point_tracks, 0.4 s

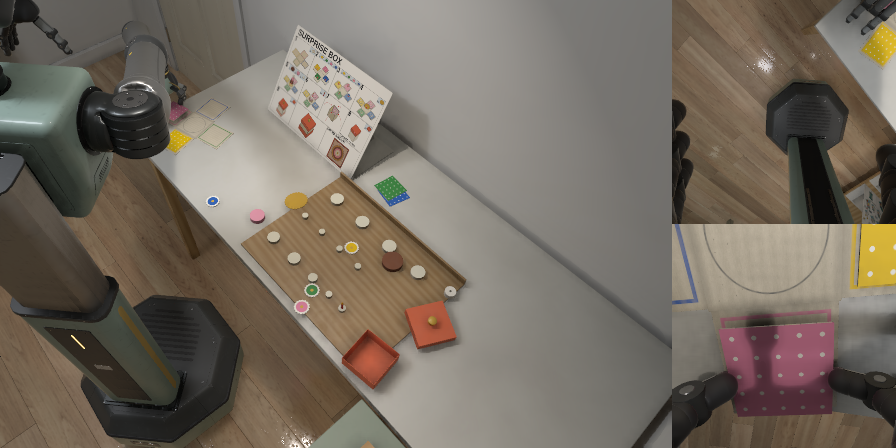R -550 -383 1768, 0 59 81, -56 67 -49, 58, tips 0 -40 135, 23 93 137, 0 36 134, -23 92 137. L -771 -458 1361, -1 58 82, 100 8 -5, 126, tips 0 76 145, 23 -74 147, 0 -74 147, -23 -74 147. Base. Camera 1252, 1 -58 -82
0: (161.8, 80.3, 1.671)
1: (179.5, 102.5, 1.787)
2: (163.0, 115.7, 1.749)
3: (0.000, -0.040, 0.135)
4: (0.023, 0.093, 0.137)
5: (0.000, 0.036, 0.134)
6: (-0.023, 0.092, 0.137)
10: (14.4, 3.2, 1.263)
11: (64.5, 47.7, 1.358)
12: (9.9, 44.0, 1.365)
13: (0.000, 0.076, 0.145)
14: (0.023, -0.074, 0.147)
15: (0.000, -0.074, 0.147)
16: (-0.023, -0.074, 0.147)
base: (0.000, 0.000, 0.000)

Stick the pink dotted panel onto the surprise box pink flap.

0: (162.7, 84.1, 1.684)
1: (178.9, 107.1, 1.797)
2: (165.6, 117.8, 1.767)
3: (0.000, -0.035, 0.134)
4: (0.023, 0.096, 0.135)
5: (0.000, 0.031, 0.133)
10: (14.5, 3.2, 1.263)
11: (64.5, 47.7, 1.358)
12: (9.8, 44.0, 1.365)
